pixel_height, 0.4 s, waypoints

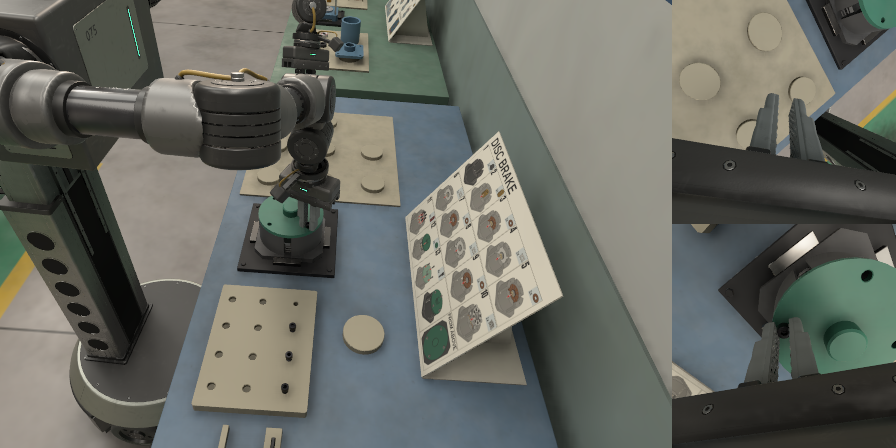R -14 674 691, 0 100 0, -91 0 42, 12. L -42 583 1026, -2 90 -44, -74 -31 -60, 12. Base. Camera 769, 4 70 71, 100 -6 0

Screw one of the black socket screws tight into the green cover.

R307221096500601500510 L303099186500501500500 B500500500
